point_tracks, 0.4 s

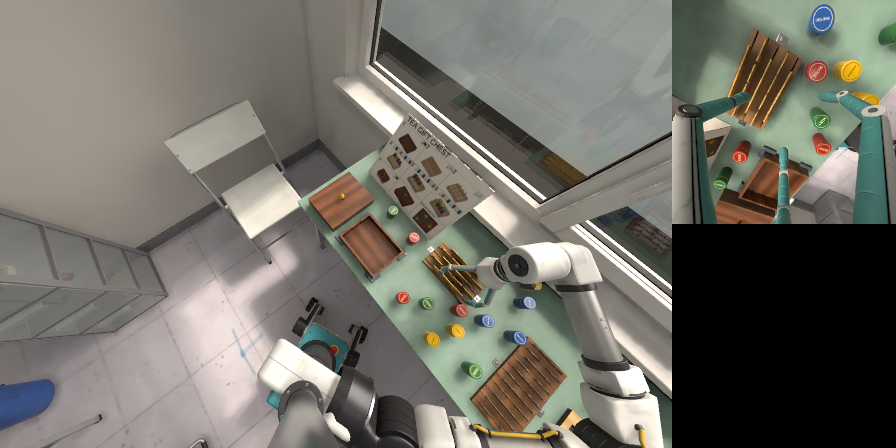R 416 187 738, 1 37 93, -80 56 -21, 117, tips 0 -64 200, 57 32 200, -57 32 200. Base. Camera 908, -1 -36 -93
0: (483.3, 274.3, 0.626)
1: (474.9, 267.3, 0.753)
2: (446.8, 293.0, 0.723)
3: (0.000, -0.064, 0.200)
4: (0.057, 0.032, 0.200)
5: (-0.057, 0.032, 0.200)
base: (0.000, 0.000, 0.000)

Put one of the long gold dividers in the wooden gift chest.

0: (483.7, 270.6, 0.654)
1: (472.3, 267.5, 0.776)
2: (452.2, 285.7, 0.755)
3: (0.000, -0.045, 0.200)
4: (0.040, 0.023, 0.200)
5: (-0.040, 0.023, 0.200)
